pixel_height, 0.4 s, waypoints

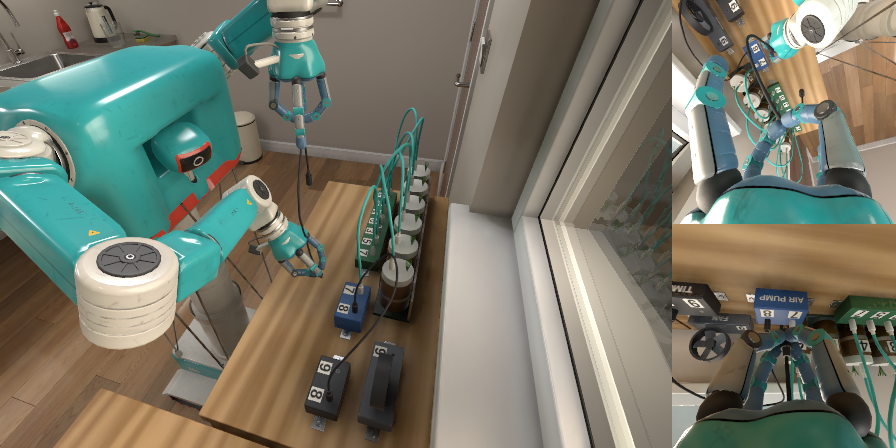R -63 546 478, 54 83 -11, 72 -39 58, 7, tips 0 -7 122, 10 0 123, 0 13 123, -10 0 122. L -65 238 537, 0 100 -2, -100 0 -6, 0, tips 0 6 111, 75 0 122, 0 -6 111, -76 0 122. Base. Camera 672, -2 66 75, 100 4 0

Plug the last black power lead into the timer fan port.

R323315123507500521493t500519486i471501477m500470478r528501479 L314184328500491498500t500493494i501500500m500512491r500500500 B500500500
